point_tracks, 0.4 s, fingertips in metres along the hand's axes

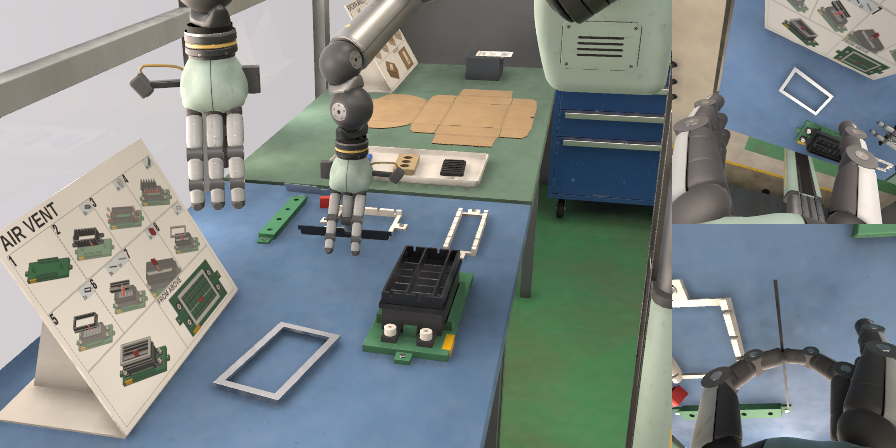R 31 12 1636, 2 92 38, -23 38 -90, 0, tips 0 -9 129, 23 84 142, 0 6 130, -23 92 138. L -139 -60 1077, 3 93 38, -6 -37 93, 126, tips 0 76 145, 23 -74 147, 0 -74 147, -23 -74 147. Base. Camera 679, -2 -92 -38
0: (351.1, 167.9, 1.590)
1: (352.9, 227.4, 1.645)
2: (350.6, 231.5, 1.627)
3 thumb: (0.000, -0.009, 0.129)
4 index: (0.023, 0.084, 0.142)
5 middle: (0.000, 0.006, 0.130)
6 ring: (-0.023, 0.092, 0.138)
10: (212.8, 76.2, 1.031)
11: (223.6, 155.5, 1.144)
12: (216.7, 194.4, 1.009)
13 thumb: (0.000, 0.076, 0.145)
14 index: (0.023, -0.074, 0.147)
15 middle: (0.000, -0.074, 0.147)
16 ring: (-0.023, -0.074, 0.147)
base: (0.000, 0.000, 0.000)

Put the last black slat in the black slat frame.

0: (363.8, 147.5, 1.517)
1: (363.2, 210.3, 1.573)
2: (365.1, 214.5, 1.554)
3 thumb: (0.000, -0.007, 0.127)
4 index: (0.023, 0.082, 0.143)
5 middle: (0.000, 0.001, 0.128)
10: (213.0, 76.2, 1.031)
11: (223.7, 155.5, 1.144)
12: (216.9, 194.5, 1.009)
